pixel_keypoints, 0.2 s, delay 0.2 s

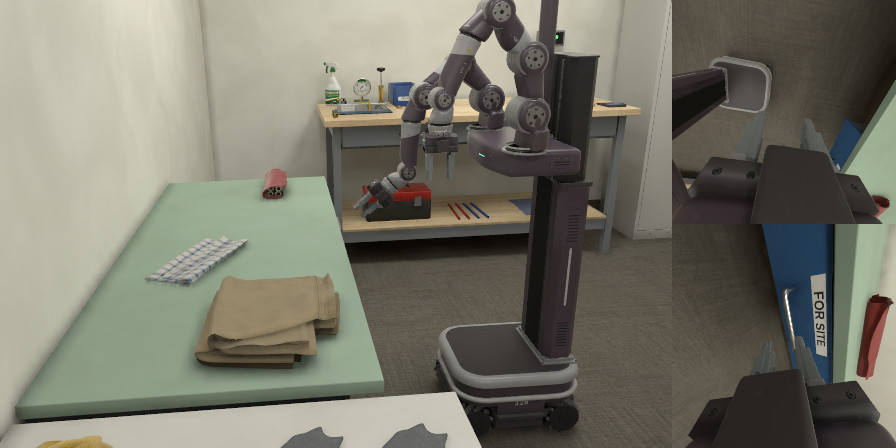R 90 -50 2196, -75 64 16, -65 -70 -29, 30. L 307 -144 1763, 3 95 32, -100 5 -5, 51. Base. Camera 759, -2 -95 -32

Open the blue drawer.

R547448501 L603366500
